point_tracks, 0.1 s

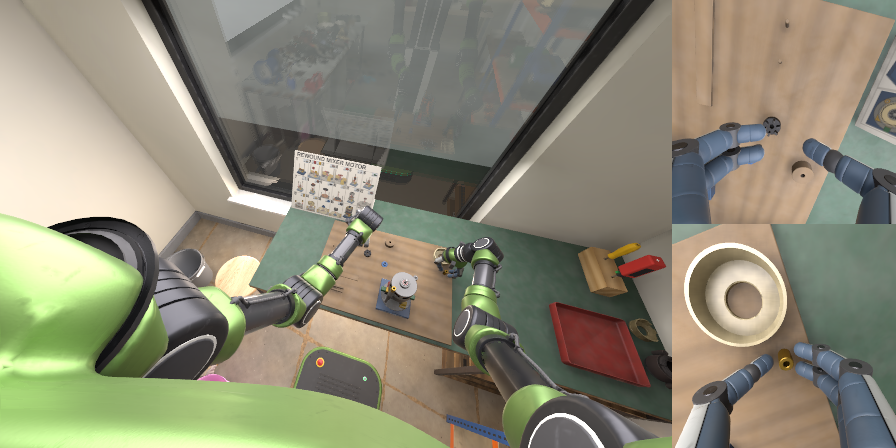R 474 202 965, 9 61 79, 84 38 -39, 22, tips 0 -20 146, 12 19 147, -12 19 146. L 122 62 976, 0 59 81, 17 -79 58, 35, tips 0 27 130, 12 -26 131, -12 -26 131. Base. Camera 947, 0 -57 -82
0: (454.3, 256.2, 0.871)
1: (440.0, 267.7, 0.974)
2: (450.2, 272.2, 0.957)
3: (0.000, -0.020, 0.146)
4: (0.012, 0.019, 0.147)
5: (-0.012, 0.019, 0.146)
10: (366.0, 220.7, 0.879)
11: (363.5, 232.0, 0.992)
12: (362.3, 242.6, 0.960)
13: (0.000, 0.027, 0.130)
14: (0.012, -0.026, 0.131)
15: (-0.012, -0.026, 0.131)
base: (0.000, 0.000, 0.000)

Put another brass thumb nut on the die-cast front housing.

0: (454.1, 256.4, 0.872)
1: (439.9, 267.8, 0.975)
2: (450.1, 272.4, 0.959)
5: (-0.012, 0.020, 0.146)
